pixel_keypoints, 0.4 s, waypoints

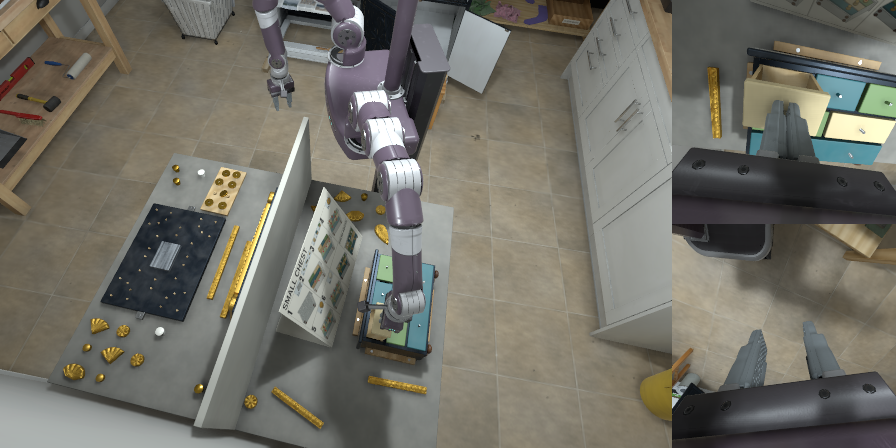R -216 -485 1533, -4 49 87, -91 34 -23, 43. L 138 267 1061, -12 41 90, 22 -88 43, 5. Base. Camera 1255, 3 -49 -87

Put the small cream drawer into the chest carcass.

R444285501454318500439324500 L554622515546635510545643513 B500500500
